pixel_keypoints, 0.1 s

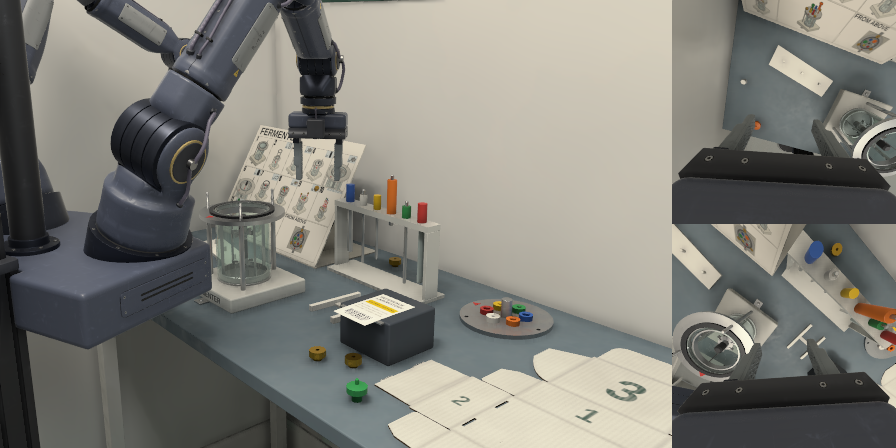R -35 -100 1404, -1 96 27, 99 4 -11, 65. L -340 -157 1600, 0 96 28, 80 17 -58, 82. Base. Camera 1290, 0 -96 -27

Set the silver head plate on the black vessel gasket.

R495327489477417491514420487 L347316500 B500500500
